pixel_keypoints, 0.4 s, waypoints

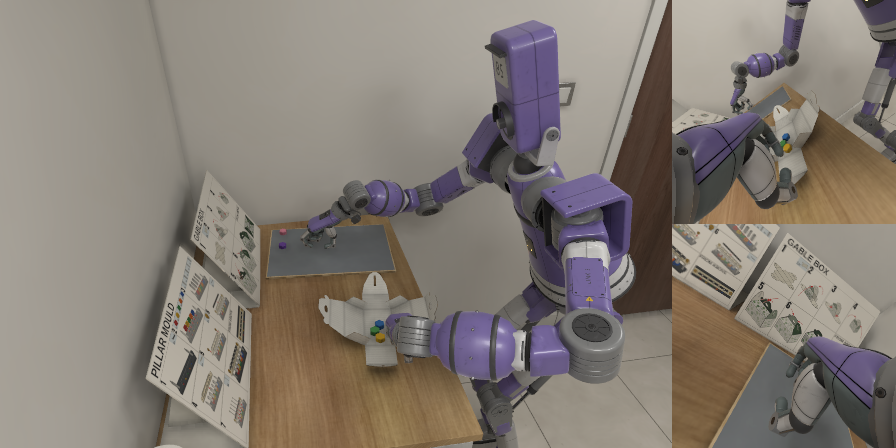R -56 79 1493, -8 84 53, -100 -6 -6, 20, tips 17 23 106, 17 72 108, 6 43 74, -10 40 66. L 158 290 1080, 1 76 66, 10 65 -75, 10, tips 18 -29 106, 18 -65 108, 6 -43 74, -10 -40 66. Base. Camera 948, -3 -84 -54

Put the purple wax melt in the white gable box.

R484488500486535500476535500t500500500i500500500m500500500r500500500 L576649478573707477569687482t500500500i500500500m500500500r500500500 B503474500
